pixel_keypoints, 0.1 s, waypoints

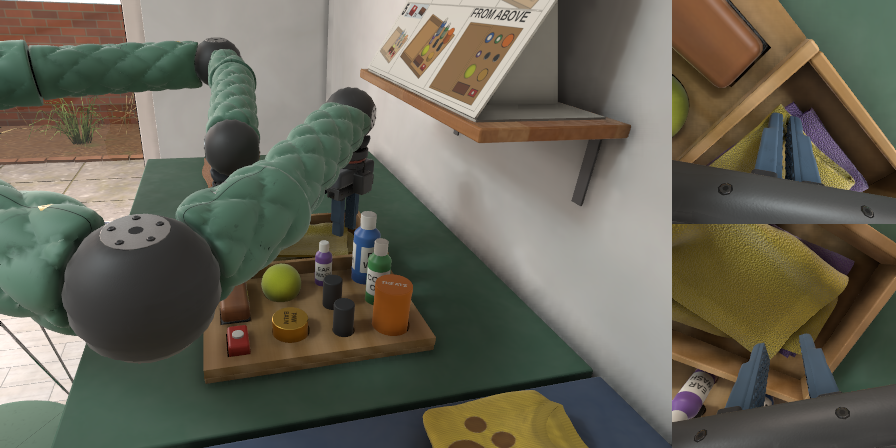R 16 3 871, -4 90 44, 59 -33 74, 30. L -171 68 817, -5 90 44, -76 -32 57, 5. Base. Camera 460, 4 -90 -44

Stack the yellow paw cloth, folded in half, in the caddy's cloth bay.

R510411496497507499516496495 L399464501399555499406561503 B500500500
